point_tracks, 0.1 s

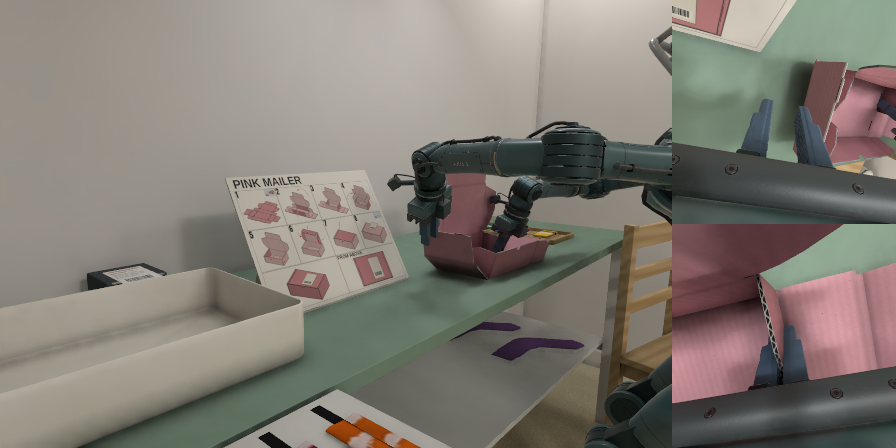R 472 84 1382, -26 86 43, 73 -11 67, 2. L 220 28 1103, 12 77 62, 66 -53 53, 24. Base. Camera 331, 0 -99 -17
0: (512.8, 215.9, 1.330)
1: (493.6, 252.0, 1.374)
2: (497.5, 250.9, 1.389)
10: (428.9, 193.5, 1.028)
11: (433.6, 230.0, 1.115)
12: (423.3, 240.1, 1.091)
base: (0.000, 0.000, 0.000)

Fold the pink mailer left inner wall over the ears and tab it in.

0: (512.3, 221.0, 1.331)
1: (493.6, 257.1, 1.375)
2: (497.0, 256.1, 1.388)
10: (427.8, 212.6, 1.025)
11: (433.1, 243.1, 1.121)
12: (419.9, 258.0, 1.091)
